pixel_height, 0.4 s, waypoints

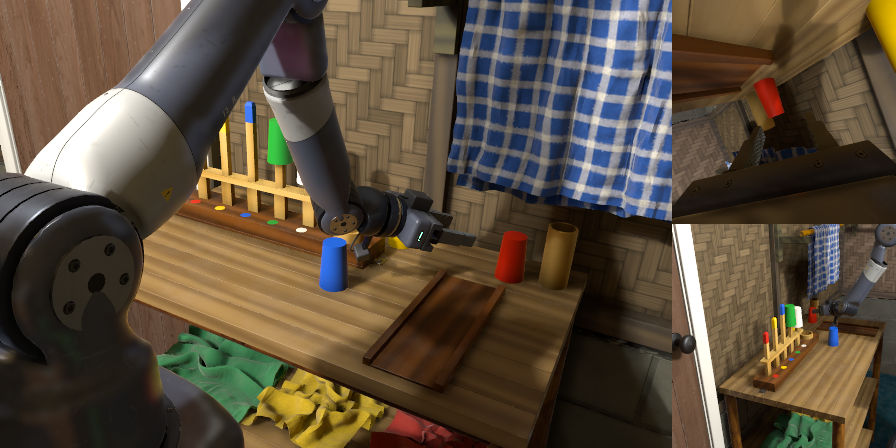R 203 370 831, 87 32 37, -36 -9 93, 59. Base. Camera 466, 1 40 92, 100 -2 0

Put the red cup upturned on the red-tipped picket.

R493248064495487485500 B500500500
